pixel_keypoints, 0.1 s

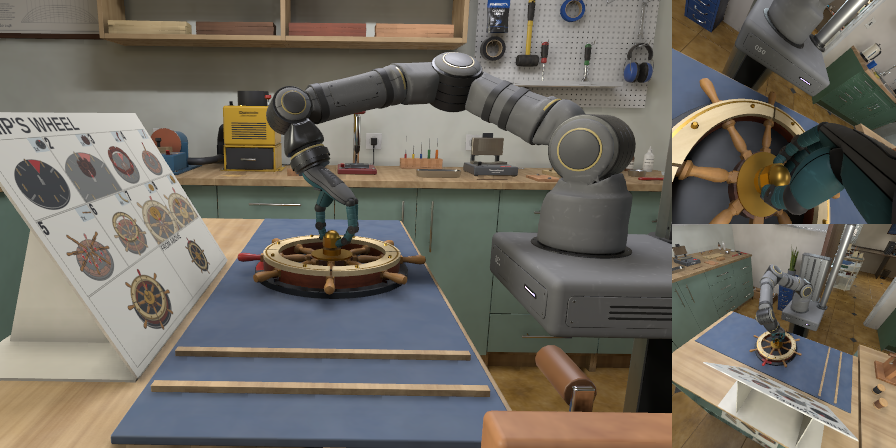R -5 21 829, -13 95 28, 85 25 -46, 23, tips 13 21 104, 18 56 105, 4 57 105. Base. Camera 268, 1 -98 -21

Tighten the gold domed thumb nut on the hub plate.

R503411491492513502500522497t501512497i500490498m500494498 B500500500
